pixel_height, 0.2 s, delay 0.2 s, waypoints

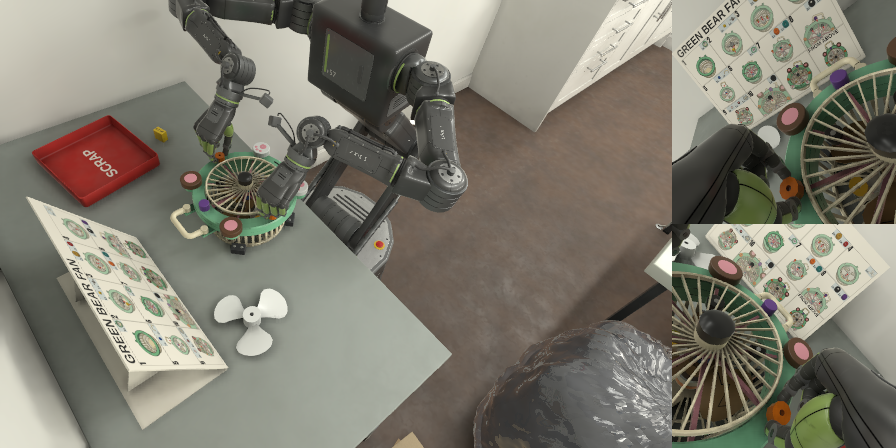R -202 829 828, 0 100 1, -55 1 -83, 9, tips 16 30 124, 16 64 125, 7 44 68, -10 41 60, -22 40 55. L -53 825 656, -1 100 0, 66 0 75, 9, tips 14 -30 124, 16 -64 125, 6 -44 66, -10 -41 59, -21 -40 53. Base. Camera 962, 9 79 60, 99 -12 0

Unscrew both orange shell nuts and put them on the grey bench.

R219154134499466499491t499503499i500498500m500500499r500499501l500500500 L271210137500465500491t501497499i500504500m500500499r500500499l500500499
